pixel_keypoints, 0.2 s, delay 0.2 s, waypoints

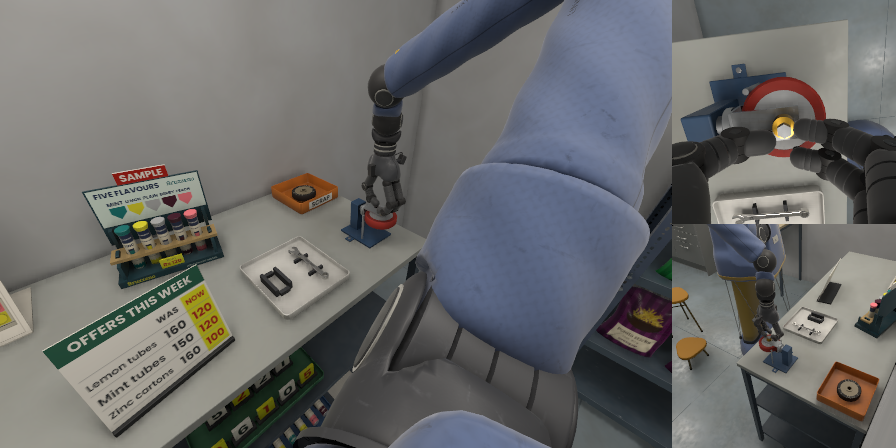R 134 -47 874, 1 83 56, 54 47 -70, 14, tips 0 -19 159, 15 18 160, -15 17 160. Base. Head -62 34. Camera 580, 0 -83 -56

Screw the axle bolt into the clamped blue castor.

R548422497538475488552477507t500499500i500500501m500500500 B500501500 E505500
